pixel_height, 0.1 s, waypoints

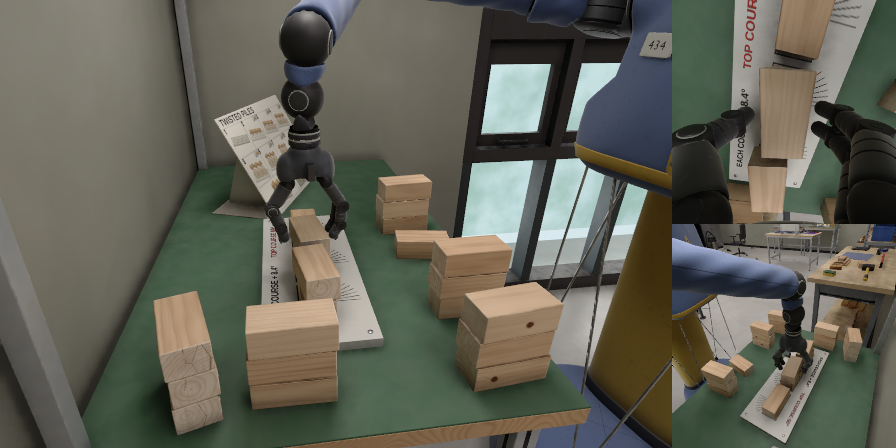R -57 384 779, 1 100 0, 96 -1 29, 78, tips 0 -51 177, 15 50 178, -15 50 178. Base. Camera 486, 0 43 90, 100 0 0

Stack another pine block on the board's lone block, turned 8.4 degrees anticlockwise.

R307229101500499500507t500496500i500504500m500504500 B500501500
